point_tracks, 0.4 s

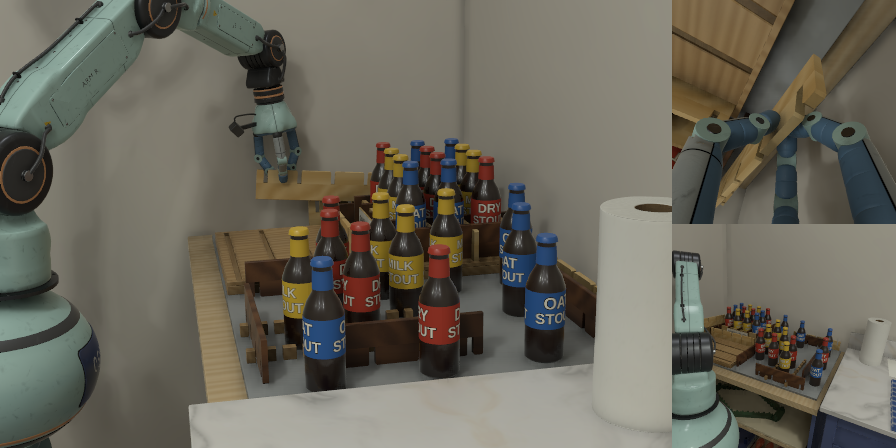R -108 -98 1903, 15 95 27, -18 -24 95, 2, tips 0 -12 145, 5 6 142, -5 6 142. Base. Camera 511, -3 -97 -25
0: (271.4, 115.5, 1.870)
1: (282.0, 175.4, 1.892)
2: (280.6, 173.2, 1.914)
3: (0.000, -0.012, 0.145)
4: (0.005, 0.006, 0.142)
5: (-0.005, 0.006, 0.142)
base: (0.000, 0.000, 0.000)

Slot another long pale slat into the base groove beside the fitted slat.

0: (271.1, 112.5, 1.869)
1: (282.3, 173.5, 1.881)
2: (279.6, 169.4, 1.922)
3: (0.000, 0.013, 0.128)
4: (-0.019, -0.011, 0.120)
5: (0.020, -0.012, 0.119)
